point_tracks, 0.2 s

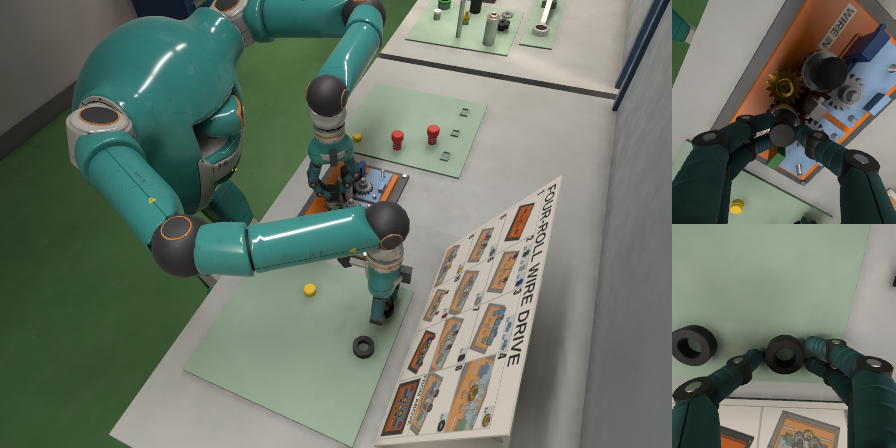R 90 153 876, 7 65 76, 31 -74 60, 41, tips 0 -30 145, 12 29 147, -12 29 146. L -4 -77 1005, 5 64 77, 99 -15 6, 17, tips 0 18 146, 12 -16 147, -12 -16 146. Base. Camera 786, -6 -65 -76
0: (383.6, 267.7, 0.785)
1: (378.6, 318.3, 0.858)
2: (386.7, 290.9, 0.895)
3: (0.000, -0.030, 0.145)
4: (0.012, 0.029, 0.147)
5: (-0.012, 0.029, 0.146)
10: (329.7, 144.5, 0.913)
11: (341.6, 186.2, 1.006)
12: (324.5, 188.7, 1.004)
13: (0.000, 0.018, 0.146)
14: (0.012, -0.016, 0.147)
15: (-0.012, -0.016, 0.146)
base: (0.000, 0.000, 0.000)

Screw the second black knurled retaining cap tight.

0: (383.6, 267.8, 0.785)
1: (378.6, 318.4, 0.858)
2: (386.7, 291.1, 0.895)
3: (0.000, -0.029, 0.145)
10: (329.4, 144.7, 0.912)
11: (337.6, 188.7, 1.001)
12: (328.1, 186.7, 1.007)
13: (0.000, 0.006, 0.141)
14: (0.012, -0.008, 0.144)
15: (-0.012, -0.008, 0.144)
